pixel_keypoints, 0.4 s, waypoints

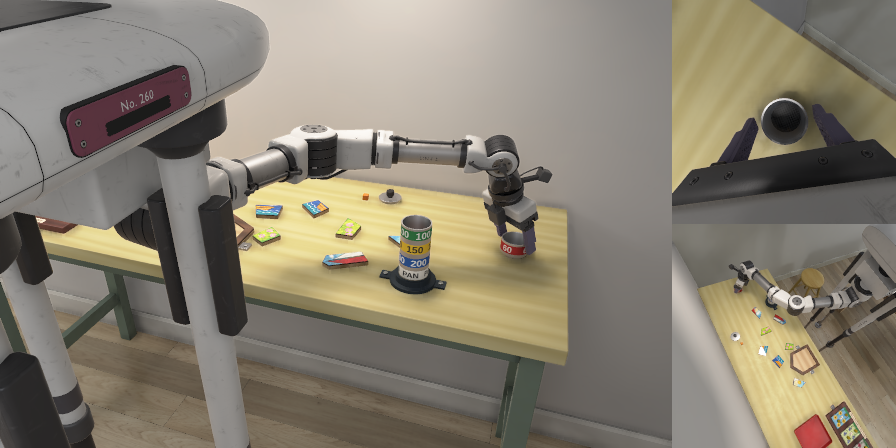R 392 32 1211, 33 73 59, 46 43 -78, 77. Base. Camera 663, -1 -87 -49

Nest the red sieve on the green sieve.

R668464505666516495688537514 B500500500
